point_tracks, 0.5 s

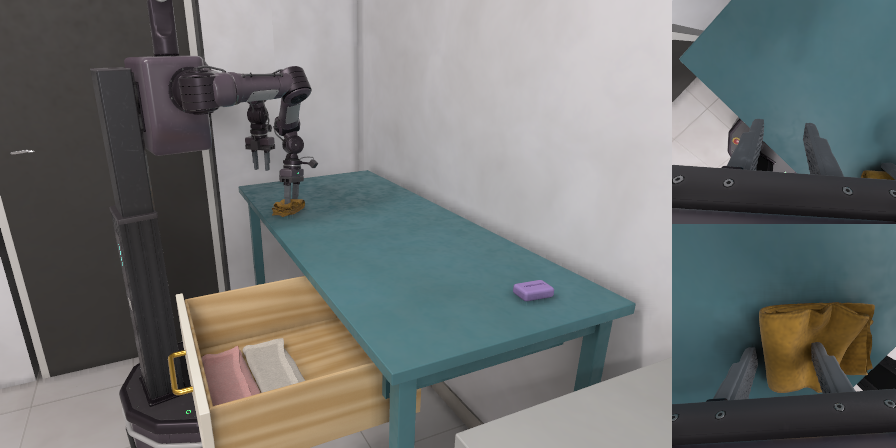R -165 -83 1802, -4 99 16, -33 13 -93, 55. L -299 -230 1966, 2 94 34, 92 11 -38, 40. Base. Camera 1383, -3 -94 -35
0: (291.3, 167.9, 1.783)
1: (294.5, 199.6, 1.837)
2: (286.0, 201.4, 1.767)
10: (258.5, 136.4, 1.925)
11: (267.3, 166.6, 1.955)
12: (254.5, 165.6, 1.977)
base: (0.000, 0.000, 0.000)

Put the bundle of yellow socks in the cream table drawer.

0: (289.7, 168.2, 1.770)
1: (290.4, 200.6, 1.802)
2: (287.0, 201.3, 1.775)
10: (258.5, 136.3, 1.925)
11: (267.3, 166.6, 1.955)
12: (254.4, 165.5, 1.977)
